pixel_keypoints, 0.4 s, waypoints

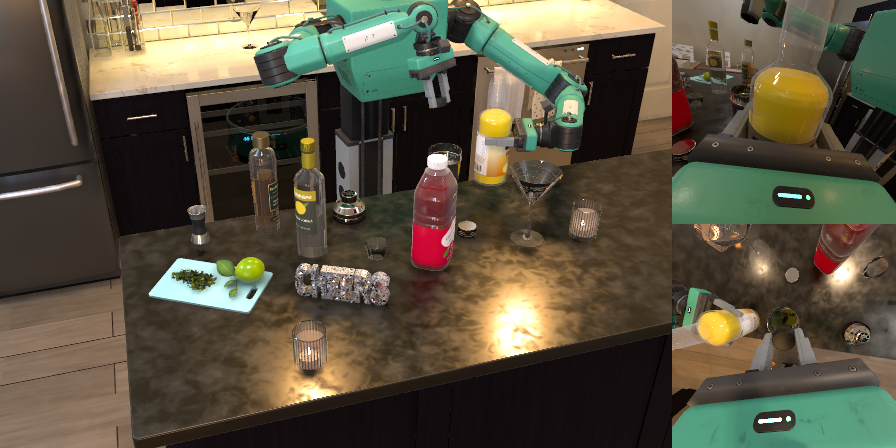R 259 -310 1884, 25 90 35, -84 38 -38, 31. L 407 -241 2012, -100 -2 8, 8 -52 85, 81. Base. Camera 1042, -2 -85 -52

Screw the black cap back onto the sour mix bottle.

R627197494632266500629269504 L695364500648353497652375502 B500500500
